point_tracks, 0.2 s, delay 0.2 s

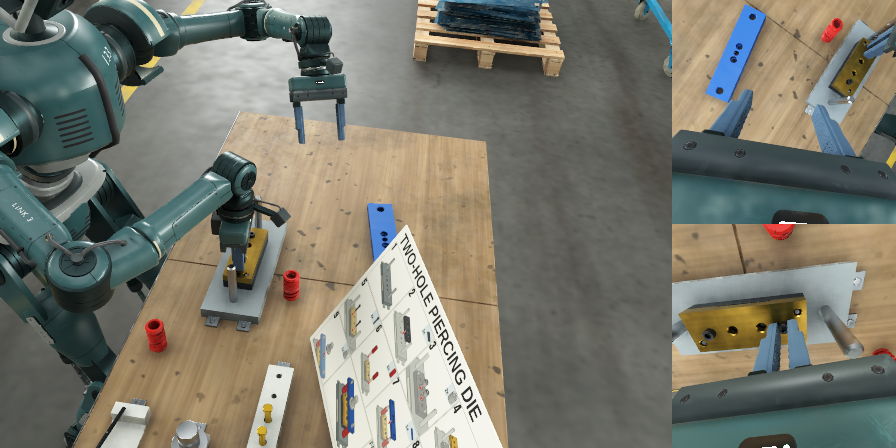R -185 71 1204, -6 75 65, -2 65 -76, 11. L -30 -180 1289, 8 98 16, -97 11 -22, 72. Base. Camera 925, 6 -75 -66
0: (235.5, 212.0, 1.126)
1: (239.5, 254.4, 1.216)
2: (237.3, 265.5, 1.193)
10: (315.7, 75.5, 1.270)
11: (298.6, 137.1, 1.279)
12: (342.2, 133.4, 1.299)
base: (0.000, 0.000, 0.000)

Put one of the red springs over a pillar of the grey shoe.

0: (236.2, 212.5, 1.125)
1: (242.2, 256.8, 1.211)
2: (237.6, 263.7, 1.197)
10: (316.0, 75.7, 1.270)
11: (298.9, 137.2, 1.279)
12: (342.5, 133.5, 1.299)
